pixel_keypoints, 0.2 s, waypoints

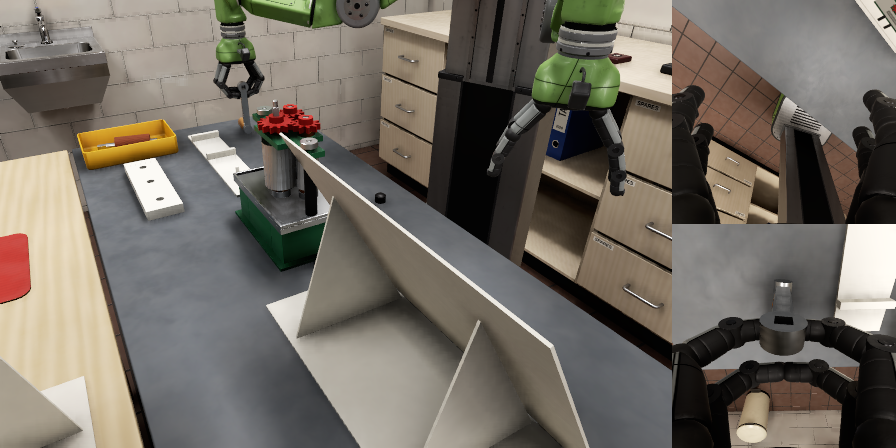R -248 -329 1303, 1 85 52, -87 26 -41, 10, tips 20 -14 130, 18 12 130, -18 5 126, -18 -6 126. L 285 -70 658, 1 85 52, -93 -19 32, 126, tips 18 74 147, 18 -74 147, -18 -74 147, -18 74 147. Base. Camera 1345, -1 -85 -52

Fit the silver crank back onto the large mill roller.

R399241505408311503401313506t498515490i501478483m500486491r500514490 L738282500659407500777432500
